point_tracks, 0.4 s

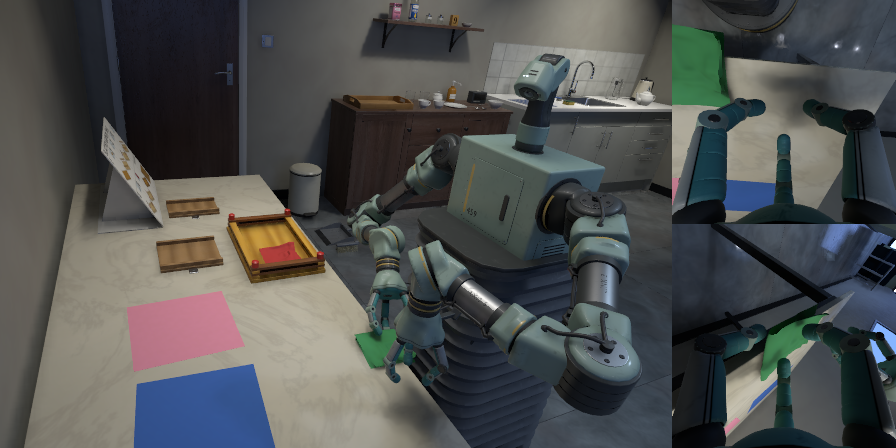R 128 258 1078, -3 89 -46, 9 -46 -89, 48, tips 0 -31 147, 28 16 146, -28 16 146. L 146 288 885, -9 90 42, 85 29 -44, 49, tips 0 33 147, 28 -16 147, -28 -16 147. Base. Camera 693, 9 -90 -43
0: (387.1, 283.3, 1.134)
1: (385.8, 334.3, 1.108)
2: (391.3, 327.4, 1.048)
3: (0.000, -0.031, 0.147)
4: (0.028, 0.016, 0.146)
5: (-0.028, 0.016, 0.146)
10: (419.6, 320.3, 0.834)
11: (426.1, 377.7, 0.869)
12: (393.3, 362.4, 0.900)
13: (0.000, 0.033, 0.147)
14: (0.028, -0.016, 0.147)
15: (-0.028, -0.016, 0.147)
base: (0.000, 0.000, 0.000)

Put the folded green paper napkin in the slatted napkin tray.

0: (389.5, 284.4, 1.127)
1: (388.7, 335.1, 1.096)
2: (393.2, 329.6, 1.048)
3: (0.000, -0.023, 0.147)
4: (0.022, 0.013, 0.146)
5: (-0.023, 0.013, 0.146)
10: (419.7, 320.3, 0.834)
11: (426.2, 377.7, 0.869)
12: (393.4, 362.4, 0.900)
14: (0.029, -0.016, 0.147)
15: (-0.028, -0.017, 0.147)
